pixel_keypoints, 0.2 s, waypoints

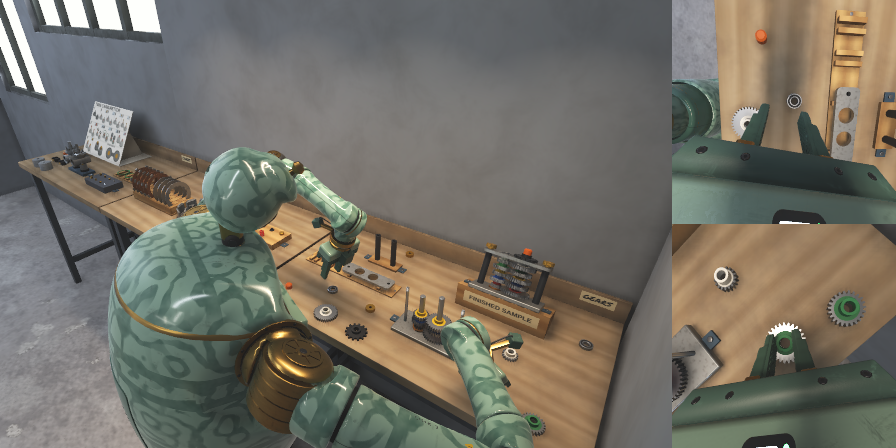R 349 360 914, 48 66 58, 36 45 -81, 22. L -14 134 1183, -22 69 68, 75 -33 57, 41. Base. Camera 1648, -2 -87 -49

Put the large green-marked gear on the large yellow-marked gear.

R642686482654718475661729494 L504527500 B500500500
